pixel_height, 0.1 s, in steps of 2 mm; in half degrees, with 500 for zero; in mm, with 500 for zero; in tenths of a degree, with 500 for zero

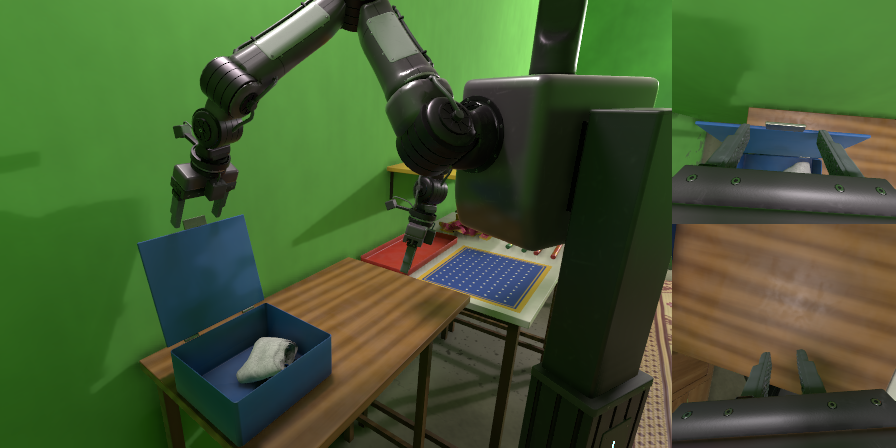R 183 418 914, -25 97 -6, 33 15 93, 30. L -283 222 735, -39 86 32, 64 0 77, 80. Base. Camera 1372, 0 31 95, 100 1 0

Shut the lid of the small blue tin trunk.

R405265477 L195219570500500500490 B500500500
